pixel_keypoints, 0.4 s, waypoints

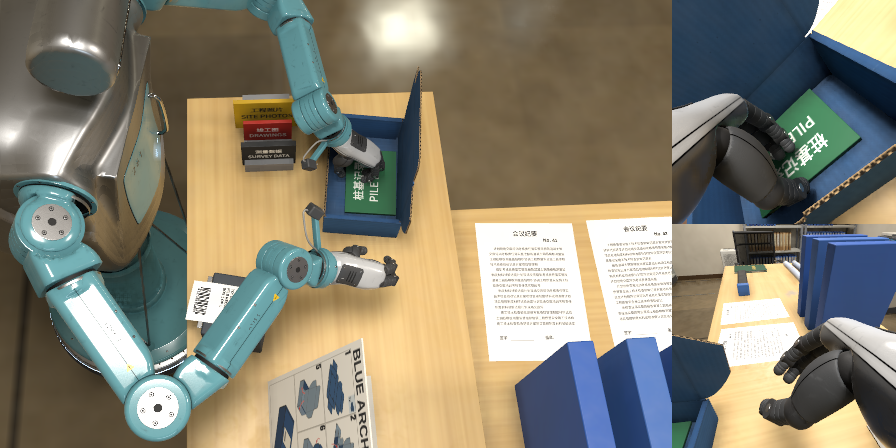R 67 59 1380, 25 -20 95, 88 45 -14, 30, tips 15 24 124, 21 69 125, 4 70 125. L 39 -101 1603, -14 40 91, -99 -11 -10, 32, tips 15 -21 124, 21 -67 125, 4 -69 125. Base. Camera 1453, 6 -41 -91

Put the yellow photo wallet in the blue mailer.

R522574500525539500549557500t500500500 L527362469507406472529409471t500495500i500502500m500501500 B500500500
